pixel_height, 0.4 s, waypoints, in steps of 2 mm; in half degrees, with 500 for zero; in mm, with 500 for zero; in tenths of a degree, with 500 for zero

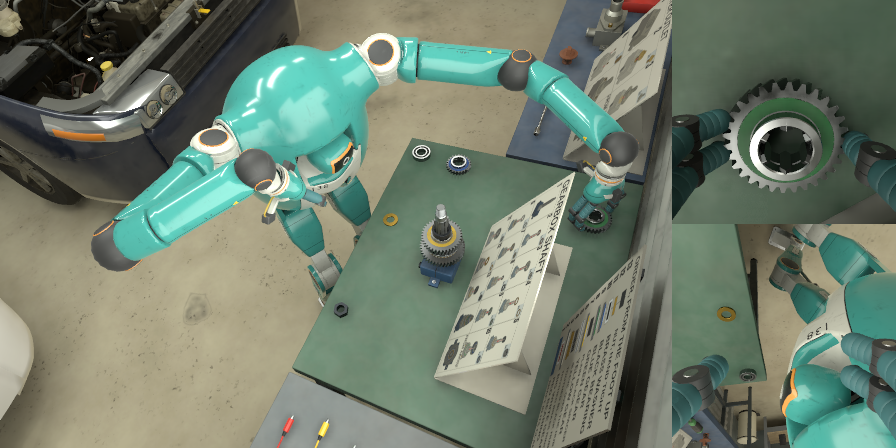R -233 835 692, 13 89 43, -90 -8 44, 72, tips 0 -45 146, 12 44 147, -12 45 146. L 426 1085 729, 0 100 0, 92 0 39, 71, tips 0 47 146, 12 -41 147, -12 -42 147. Base. Camera 1907, -15 80 58, 98 19 0

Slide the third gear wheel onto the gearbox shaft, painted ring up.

R302195536500500500501t500500500i500500500m500500500 L575193445499505500485t500479497i500517498m500517498 B500500500
